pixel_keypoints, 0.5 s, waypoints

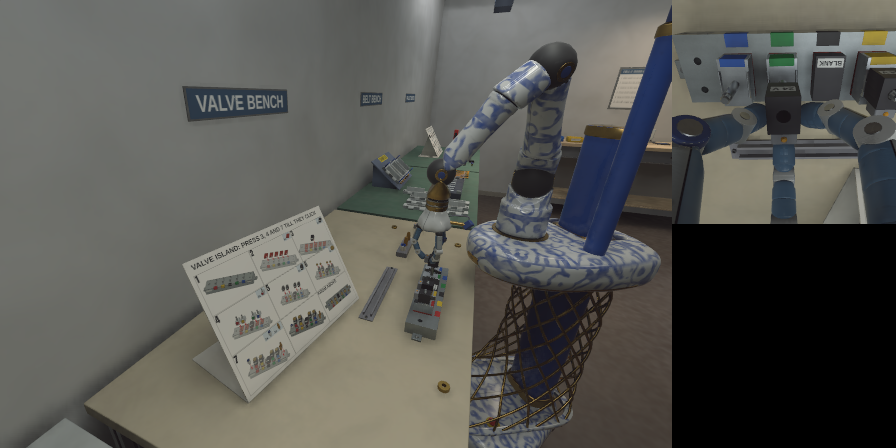R 279 95 933, -1 92 38, -81 22 -54, 25, tips 0 -21 146, 18 10 146, -17 10 146. Base. Camera 565, 1 -92 -38

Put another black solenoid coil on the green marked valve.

R596503512594555508588560516t500506498i493494496m504497498 B500499500
